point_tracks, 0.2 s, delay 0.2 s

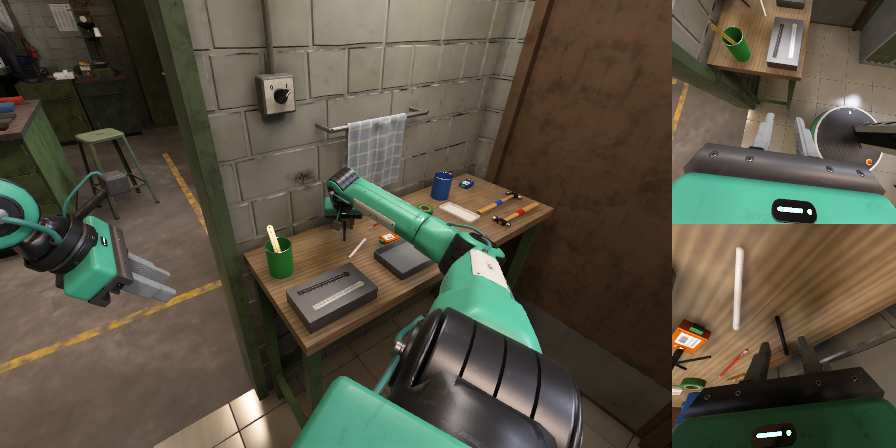R 24 3 1000, 2 53 85, -100 -2 3, 41. L -260 90 460, 40 49 77, 56 54 -63, 30. Base. Head -59 33. Camera 601, 0 -84 -55
0: (342.5, 202.4, 0.898)
1: (351.7, 224.2, 0.999)
2: (332.9, 223.8, 1.001)
10: (76.1, 249.6, 0.367)
11: (164.2, 295.1, 0.444)
12: (157.3, 273.1, 0.476)
base: (0.000, 0.000, 0.000)
head: (-1.029, 0.574)

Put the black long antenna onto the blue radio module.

0: (343.7, 208.1, 0.933)
1: (350.3, 228.3, 1.035)
2: (336.7, 228.0, 1.036)
10: (76.5, 249.4, 0.368)
11: (164.4, 295.0, 0.445)
12: (157.5, 273.0, 0.476)
